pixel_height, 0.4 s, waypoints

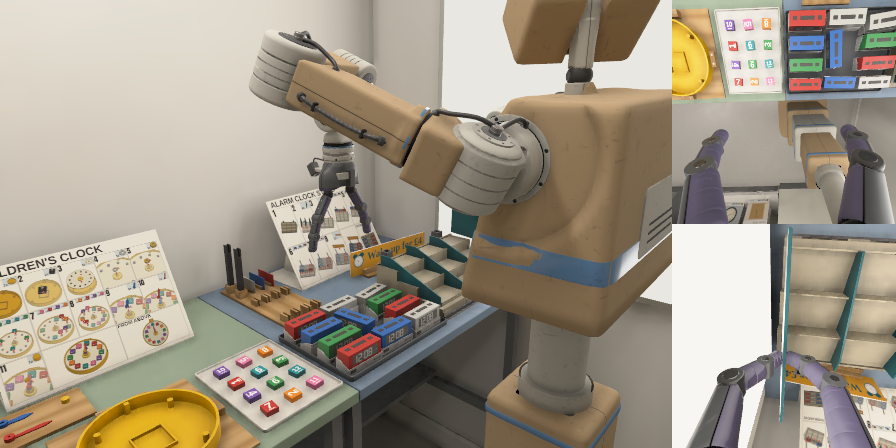R 436 425 1529, -13 96 26, -71 10 -70, 0, tips 0 -7 145, 0 7 146. L 0 297 919, 0 100 0, 72 0 70, 126, tips 0 75 146, 0 -74 147. Base. Camera 636, -1 29 96, 100 3 0

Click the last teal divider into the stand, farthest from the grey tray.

R475212203500499500500t500514492i500477487 L340234339500500500500 B500500500
